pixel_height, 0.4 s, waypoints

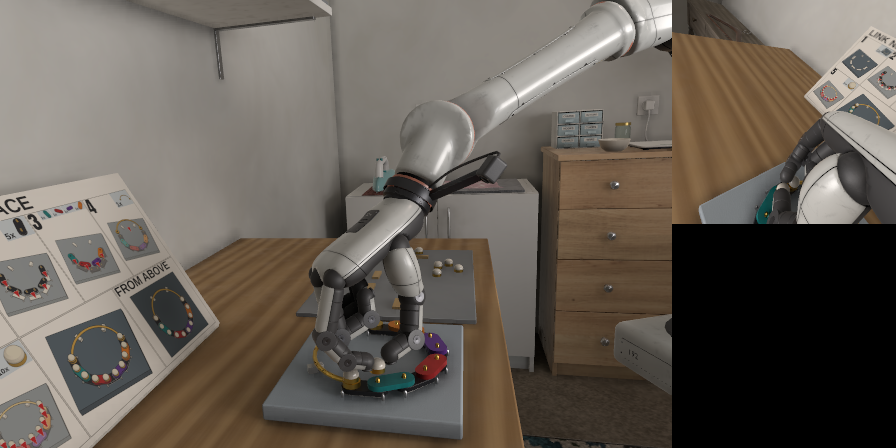R 28 280 504, 7 98 -19, -93 -1 -36, 2, tips 24 49 155, 26 81 157, 9 64 90, -15 60 80, -31 59 72. Base. Camera 334, -1 22 98, 100 6 0

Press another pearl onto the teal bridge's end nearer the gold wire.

R375374046500500500498t501511495i501490495m500500500r501499501l501500500 B500501500
